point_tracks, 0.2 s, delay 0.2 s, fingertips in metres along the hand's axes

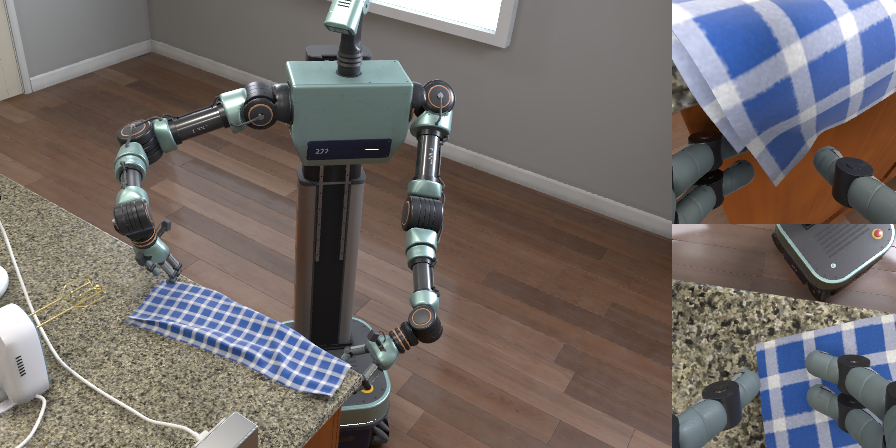R -431 124 1725, 8 60 80, 92 27 -30, 28, tips 0 -23 146, 12 21 147, -12 22 147. L 13 361 1633, -85 52 -2, -35 -54 76, 36, tips 0 27 145, 12 -26 147, -12 -26 147. Camera 2061, 6 -82 -56
0: (148.0, 245.2, 1.629)
1: (154.4, 269.8, 1.732)
2: (170.5, 275.4, 1.717)
3 thumb: (0.000, -0.023, 0.146)
4 index: (0.012, 0.021, 0.147)
5 middle: (-0.012, 0.022, 0.147)
10: (383.8, 348.9, 1.635)
11: (336.5, 367.4, 1.654)
12: (345.0, 384.2, 1.611)
13 thumb: (0.000, 0.027, 0.145)
14 index: (0.012, -0.026, 0.147)
15 middle: (-0.012, -0.026, 0.147)

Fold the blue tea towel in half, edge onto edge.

0: (148.1, 245.1, 1.629)
1: (154.5, 269.8, 1.732)
2: (170.6, 275.3, 1.718)
3 thumb: (0.000, -0.024, 0.146)
4 index: (0.012, 0.022, 0.147)
5 middle: (-0.012, 0.022, 0.146)
10: (382.9, 348.7, 1.634)
11: (335.7, 367.5, 1.653)
12: (343.9, 383.7, 1.612)
13 thumb: (0.000, 0.025, 0.145)
14 index: (0.012, -0.024, 0.147)
15 middle: (-0.012, -0.023, 0.146)
